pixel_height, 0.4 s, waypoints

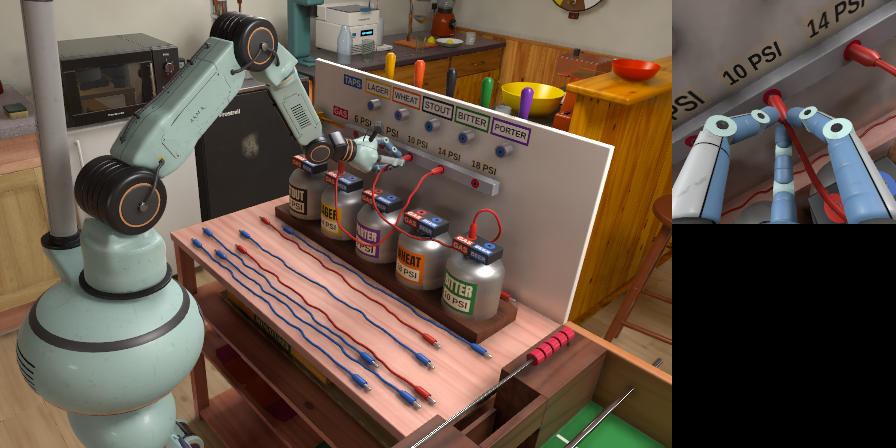R 178 569 1423, 85 32 42, 4 76 -65, 8, tips 0 -15 147, 10 6 148, -9 5 147. Base. Camera 844, 1 47 88, 100 -3 0

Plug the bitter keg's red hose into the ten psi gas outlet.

R399157277500501500492t500507497i491494494m508495495 B500500500
